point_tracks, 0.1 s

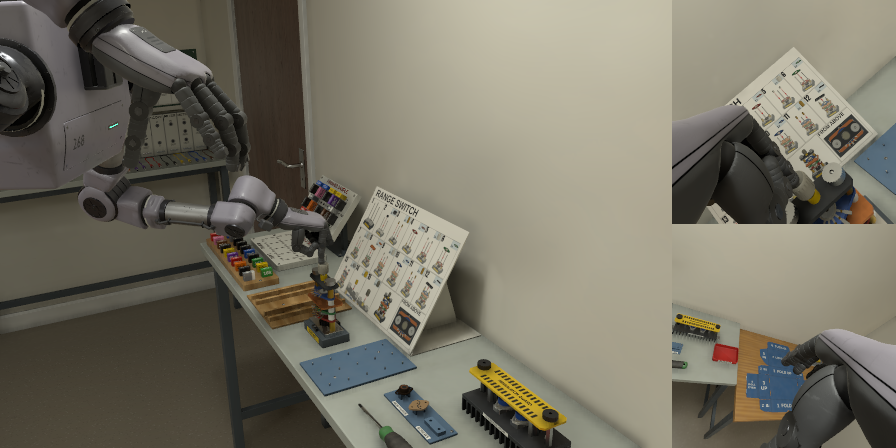R -159 -71 678, 4 94 33, 100 -1 -10, 96, tips 15 -12 123, 26 105 124, 5 106 125, -16 106 122, -40 102 103. L -34 78 1468, 29 88 38, -92 36 -13, 0, tips 21 -43 80, 20 -45 124, 5 -44 74, -11 -40 66, -27 -37 60. Base. Camera 752, -4 -94 -33
0: (169.1, 37.0, 0.638)
1: (130.5, 156.4, 0.684)
2: (237.6, 154.2, 0.672)
3: (0.015, -0.012, 0.123)
4: (0.026, 0.105, 0.124)
5: (0.005, 0.106, 0.125)
6: (-0.016, 0.106, 0.122)
7: (-0.040, 0.102, 0.103)
10: (303.8, 210.6, 1.423)
11: (316.1, 258.8, 1.467)
12: (324.3, 255.5, 1.469)
13: (0.021, -0.043, 0.080)
14: (0.020, -0.045, 0.124)
15: (0.005, -0.044, 0.074)
16: (-0.011, -0.040, 0.066)
17: (-0.027, -0.037, 0.060)
base: (0.000, 0.000, 0.000)

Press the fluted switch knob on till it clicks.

0: (168.7, 37.3, 0.638)
1: (130.0, 156.7, 0.683)
2: (237.2, 154.6, 0.672)
10: (303.5, 212.9, 1.425)
11: (315.5, 261.1, 1.469)
12: (323.6, 257.8, 1.472)
13: (0.021, -0.044, 0.081)
14: (0.020, -0.047, 0.124)
17: (-0.027, -0.037, 0.061)
